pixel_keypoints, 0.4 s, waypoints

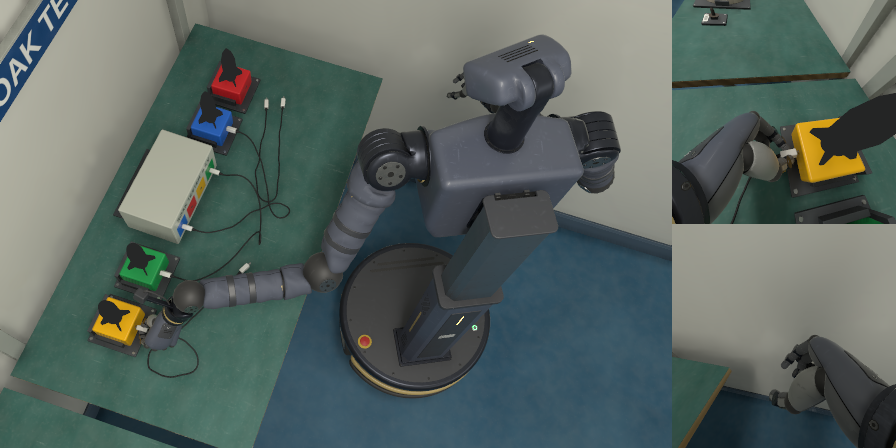R 333 -384 1819, -64 8 76, 37 -84 40, 23, tips 15 21 125, 15 73 125, 6 44 74, -10 40 66, -21 40 59. L -474 259 1592, -57 -1 82, 20 -97 12, 0, tips 15 -38 123, 16 -58 126, 7 -45 62, -10 -43 56, -22 -42 51. Base. Camera 1635, 5 -40 -91

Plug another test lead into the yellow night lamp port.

R650280500613304500618287500t500500500i500500500m500500500r500500500l500500500 L318682501306648500304660503t508471486i507531484m500500500r501500499l501500500 B500500500
